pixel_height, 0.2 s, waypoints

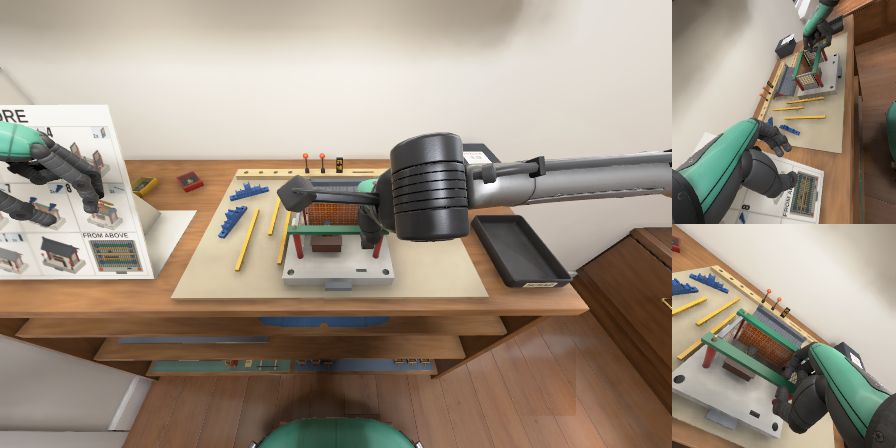R 49 288 250, -3 100 8, 2 -8 100, 3, tips 18 34 106, 19 59 108, 7 45 63, -10 43 56, -22 42 51. L -358 203 218, 0 100 0, -76 0 -64, 30, tips 15 -25 125, 24 -69 126, 6 -69 125, -10 -40 66, -21 -39 60. Base. Head 0 33. Camera 391, 0 73 68, 100 0 0

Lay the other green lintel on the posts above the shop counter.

R364233100500500500497t501504498i501495497m500500500r500500500l501500500 L065208188500500500501t500500500i500500500m500500501r500500500l500500500 B500500500 E500500
